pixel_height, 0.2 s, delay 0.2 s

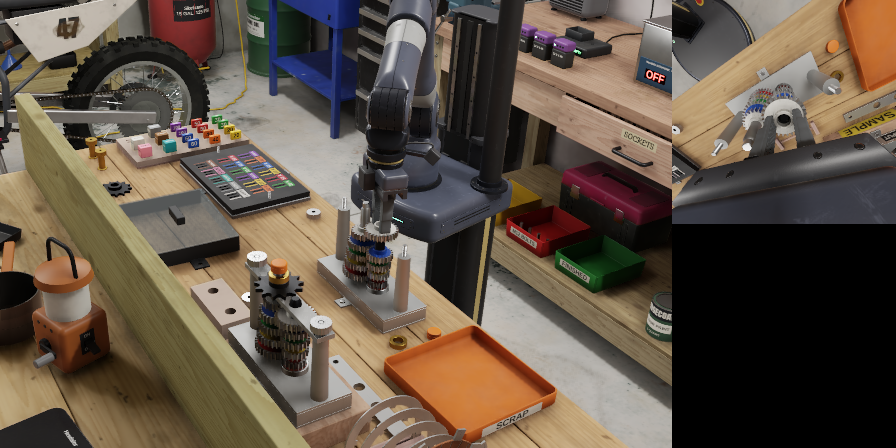R 107 781 1408, -1 100 0, 31 0 -95, 26. Base. Camera 959, 1 49 87, 100 -3 0

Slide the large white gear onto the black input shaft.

R379235148500500500515 B500500500
